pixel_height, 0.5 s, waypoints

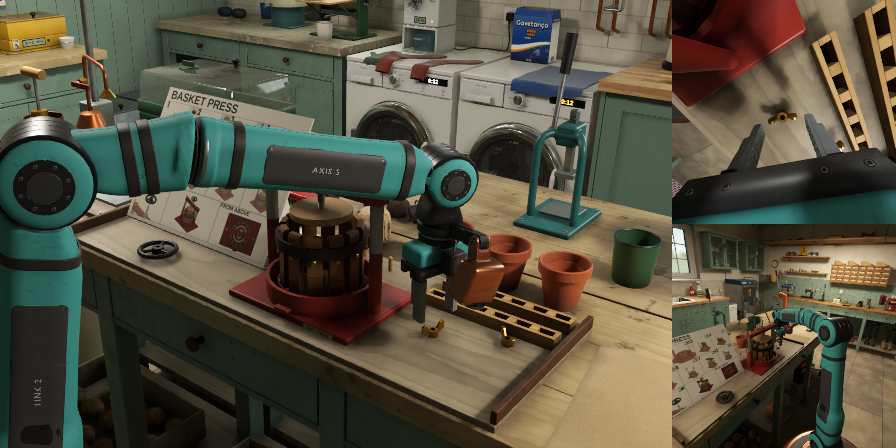R 160 598 1064, 0 100 0, 82 0 57, 57. Camera 660, 0 39 92, 100 0 0

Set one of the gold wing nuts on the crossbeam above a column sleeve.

R433323034500500500500
